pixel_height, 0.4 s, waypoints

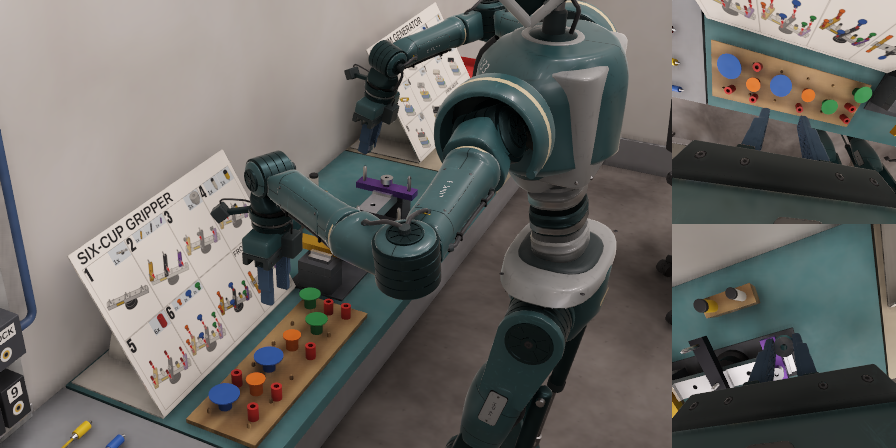R 65 875 1837, -18 98 12, 53 -1 85, 24. L -101 856 1257, 0 100 0, 45 0 90, 40. Base. Camera 1027, 0 50 86, 100 0 0

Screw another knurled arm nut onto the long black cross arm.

R360165161500422499476 L274288171
